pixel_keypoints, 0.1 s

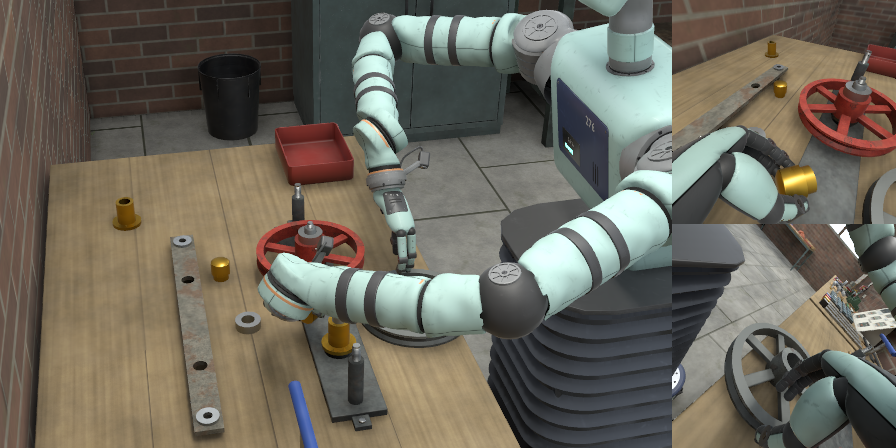R 106 55 1635, 1 85 53, 21 52 -83, 38, tips 12 13 104, 18 65 105, 3 64 105. L -42 132 1505, 53 36 77, 83 1 -56, 25, tips 12 -20 104, 19 -58 105, 3 -57 105. Base. Camera 970, 0 -85 -53

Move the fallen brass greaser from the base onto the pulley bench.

R565455500559533501568564499t500500500i500500500m500501500 L424579494479617497463615491t504478493i499516495m500507498 B500500500
